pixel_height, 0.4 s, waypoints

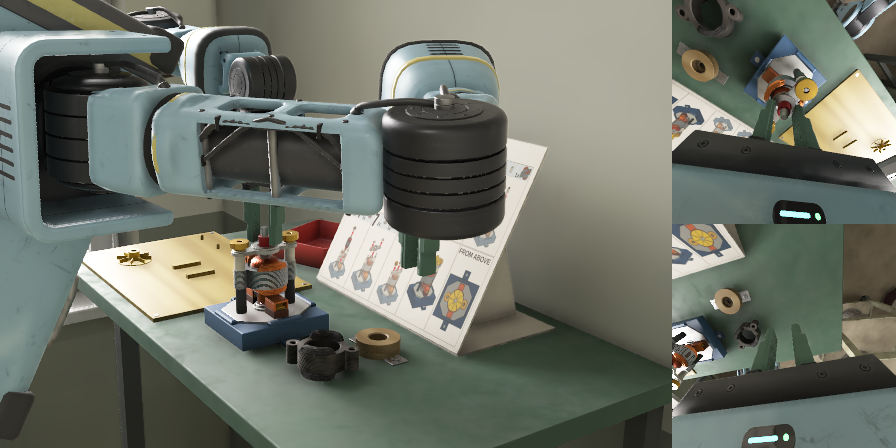R 96 338 1019, 0 100 0, 53 0 -85, 22. L -97 369 1230, 0 100 0, -88 0 48, 25. Base. Camera 500, 0 28 96, 100 0 0

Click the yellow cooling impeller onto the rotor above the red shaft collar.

R417260162 L264233130500500500507 B500500500
